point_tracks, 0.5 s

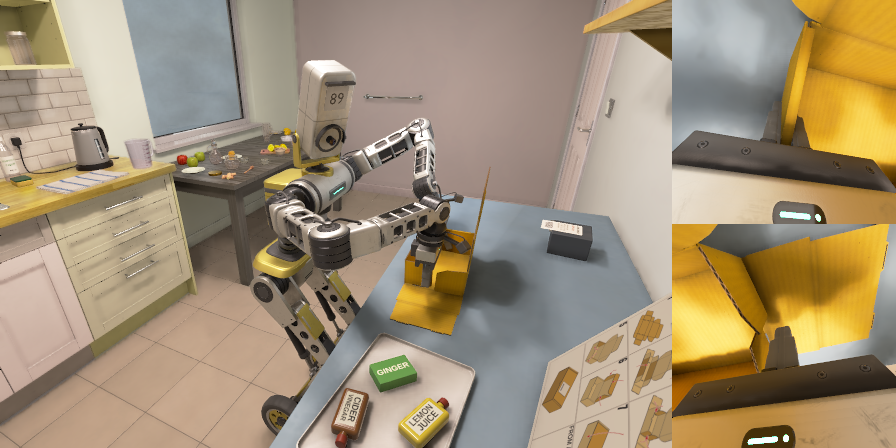R 239 154 953, 1 91 42, -42 39 -82, 0. L 371 67 1175, 44 88 18, -42 38 -83, 9. Base. Camera 1434, -2 -91 -42
0: (429.4, 240.9, 0.903)
1: (425.8, 279.0, 0.961)
2: (424.2, 282.9, 0.945)
10: (433.7, 211.1, 1.153)
11: (447.4, 245.3, 1.163)
12: (448.7, 241.6, 1.187)
base: (0.000, 0.000, 0.000)

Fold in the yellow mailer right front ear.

0: (426.1, 268.2, 0.802)
1: (425.5, 299.2, 0.889)
2: (418.3, 319.7, 0.829)
10: (433.7, 213.5, 1.157)
11: (447.4, 247.3, 1.170)
12: (448.5, 244.0, 1.190)
